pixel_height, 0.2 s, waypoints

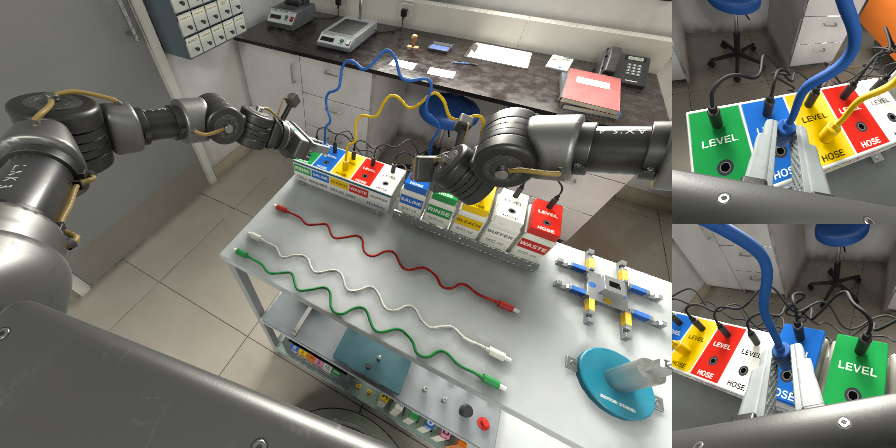R 206 437 525, 1 58 82, 100 0 -1, 14. L -36 488 656, 68 57 45, 55 0 -83, 14. Base. Camera 613, 0 78 63, 100 0 0

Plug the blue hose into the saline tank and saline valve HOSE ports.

R424167166500500500486 L323150117500500500486 B500500500
